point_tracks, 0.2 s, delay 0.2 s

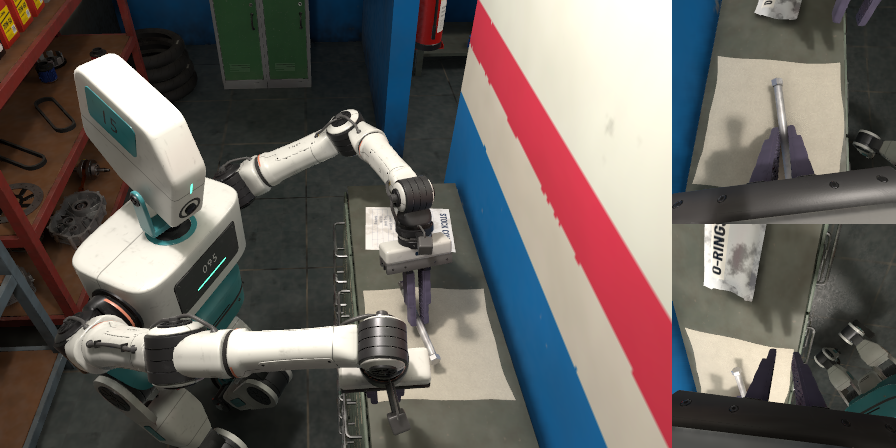R 83 286 893, 9 52 85, -99 9 6, 26. L 163 185 1056, 9 92 38, -97 17 -18, 14. Base. Camera 914, 0 -72 -70
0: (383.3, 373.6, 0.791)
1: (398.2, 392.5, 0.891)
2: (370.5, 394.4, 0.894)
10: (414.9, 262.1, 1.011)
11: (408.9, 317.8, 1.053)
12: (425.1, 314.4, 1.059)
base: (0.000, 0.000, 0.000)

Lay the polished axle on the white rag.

0: (382.7, 373.7, 0.790)
1: (397.8, 392.6, 0.891)
2: (370.1, 394.5, 0.894)
10: (417.5, 277.7, 1.008)
11: (409.9, 332.0, 1.051)
12: (420.0, 331.8, 1.052)
